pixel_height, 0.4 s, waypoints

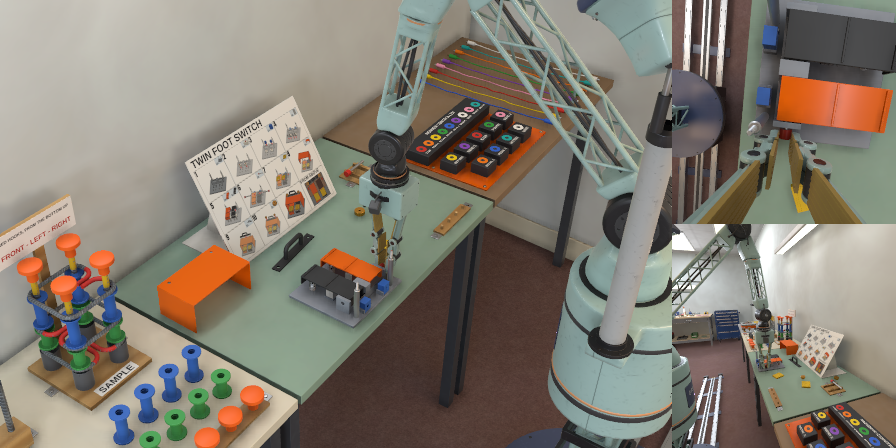R 135 1391 1756, 0 100 0, -81 0 59, 16. Base. Camera 1443, 1 59 81, 100 -1 0

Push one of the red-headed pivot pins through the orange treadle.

R383259053500500500484 B500500500
